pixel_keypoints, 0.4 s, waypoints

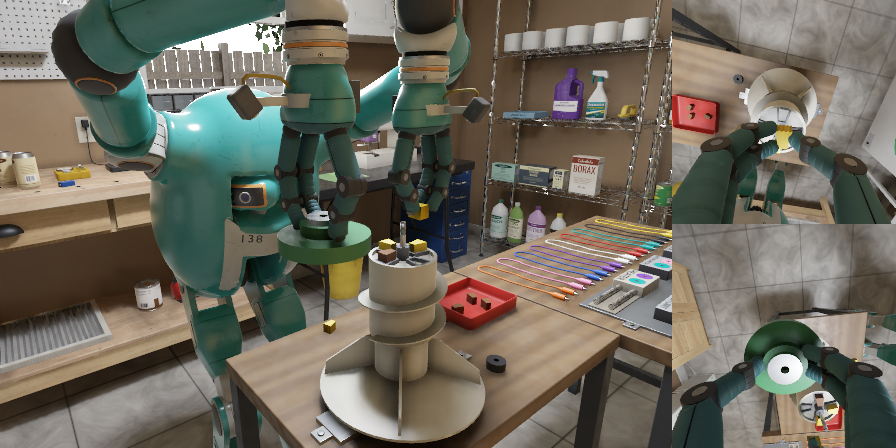R -15 -5 450, 2 95 30, -56 -23 80, 39, tips 0 -29 145, 12 27 146, -12 29 146. L 108 -31 583, 2 95 30, -70 23 -68, 10, tips 0 13 145, 12 -15 146, -12 -13 146. Base. Camera 459, -3 -96 -29

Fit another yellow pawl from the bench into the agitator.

R480306500496498515473483487t500527490i500483495m500477492 L587374521579513525588507512t500493497i500506498m500506498 B500500500
